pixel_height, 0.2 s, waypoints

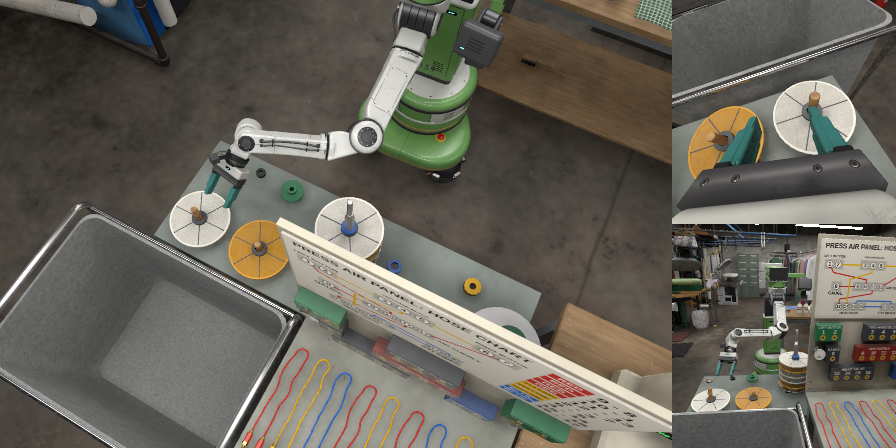R -378 1388 643, -48 62 -62, -79 0 62, 67. Base. Camera 1548, -1 93 37, 100 1 0

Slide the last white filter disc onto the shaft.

R204200134500506500500 B500500500
